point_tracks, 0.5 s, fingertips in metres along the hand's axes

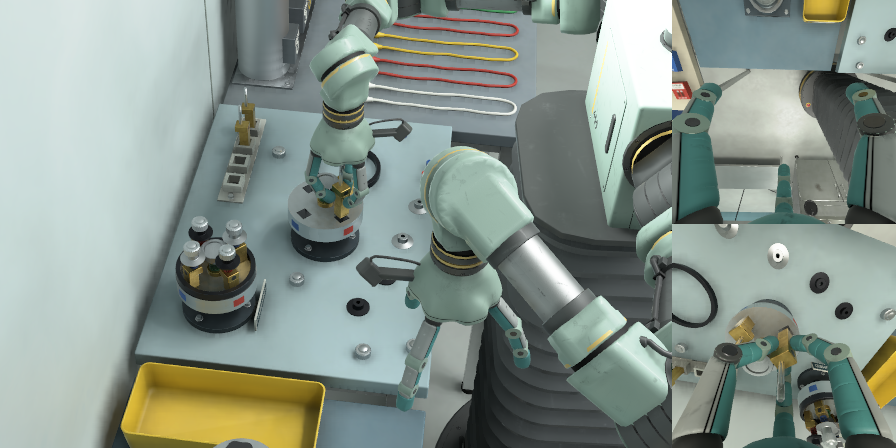R 8 -47 1676, -1 71 70, -39 64 -66, 16, tips 0 -16 146, 14 8 147, -14 8 146. L 122 139 1201, -1 72 70, -40 -64 65, 142, tips 0 82 147, 71 -41 147, -71 -41 147. Base. Camera 1266, 2 -71 -70
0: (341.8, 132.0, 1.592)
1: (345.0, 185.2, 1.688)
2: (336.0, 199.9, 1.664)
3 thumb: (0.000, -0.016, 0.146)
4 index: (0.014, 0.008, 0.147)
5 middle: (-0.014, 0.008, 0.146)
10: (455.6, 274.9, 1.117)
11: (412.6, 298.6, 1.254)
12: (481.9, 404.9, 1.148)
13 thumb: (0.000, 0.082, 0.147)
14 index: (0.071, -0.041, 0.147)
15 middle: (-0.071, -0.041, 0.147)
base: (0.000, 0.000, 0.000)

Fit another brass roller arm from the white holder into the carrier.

0: (342.2, 138.0, 1.600)
1: (343.6, 193.6, 1.691)
2: (338.2, 202.2, 1.677)
3 thumb: (0.000, -0.007, 0.143)
4 index: (0.003, 0.002, 0.141)
5 middle: (-0.003, 0.003, 0.140)
10: (455.5, 274.6, 1.117)
11: (412.5, 298.5, 1.254)
12: (481.8, 404.7, 1.148)
